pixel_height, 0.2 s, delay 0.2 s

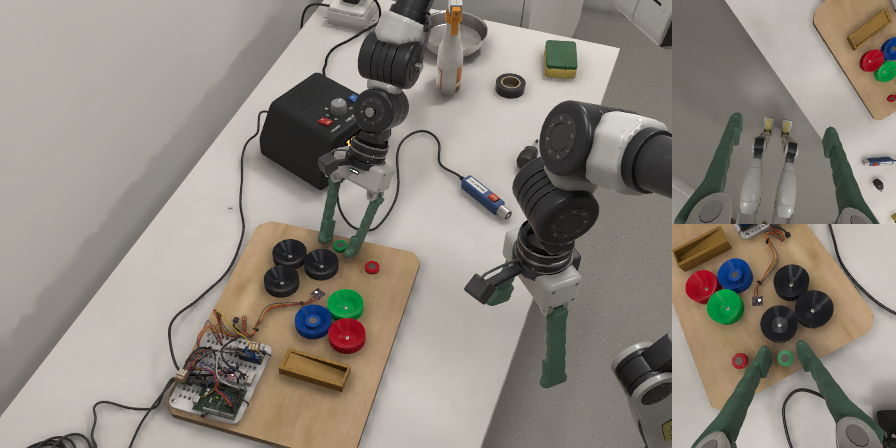R -26 1138 1025, -30 88 -38, -79 0 62, 40. L 218 929 669, 0 100 0, -37 0 93, 124. Camera 1169, -2 73 68, 100 3 0

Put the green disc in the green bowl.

R338241030500500500481 L524334240
